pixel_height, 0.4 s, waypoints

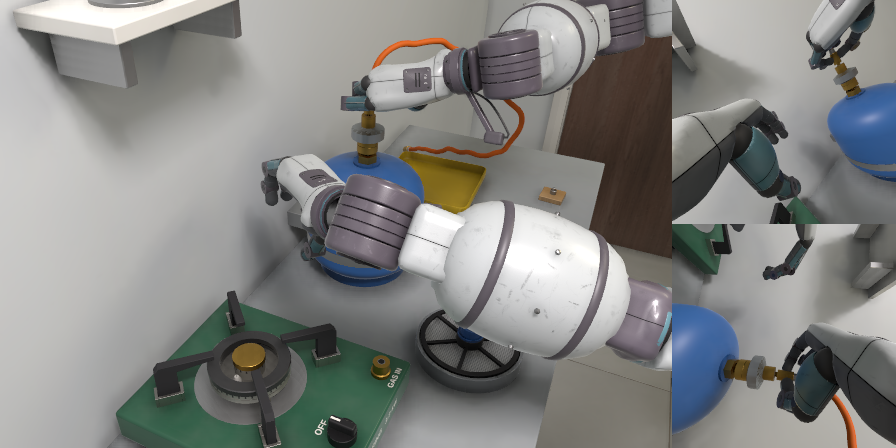R 55 381 942, -36 47 80, -93 -14 -34, 1, tips 22 44 132, 28 74 135, 8 56 78. L -56 469 715, -28 85 45, 45 53 -72, 75, tips 22 -10 153, 34 -106 155, 9 -105 155. Base. Camera 700, 0 55 83, 100 -1 0

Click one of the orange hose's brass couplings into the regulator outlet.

R365111301498500507499t505521489i503480488m500500500 L292221230500500500500t501500500i500500500m500500500 B500500500
